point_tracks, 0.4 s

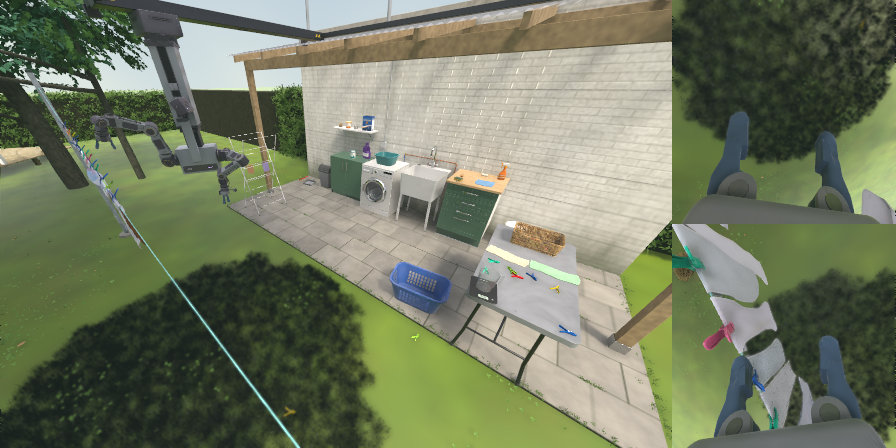R -1621 -541 1577, -35 73 59, 71 -20 68, 72. L -944 -192 1931, 3 97 25, 4 25 -97, 72. Base. Camera 2015, -1 -85 -53
0: (100.3, 129.6, 1.507)
1: (95.5, 146.0, 1.546)
2: (113.8, 146.3, 1.608)
10: (223.3, 186.7, 1.901)
11: (223.2, 201.6, 1.887)
12: (227.8, 199.9, 1.976)
base: (0.000, 0.000, 0.000)

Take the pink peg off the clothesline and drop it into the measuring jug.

0: (80.5, 128.5, 1.451)
1: (74.3, 145.4, 1.483)
2: (94.3, 146.2, 1.550)
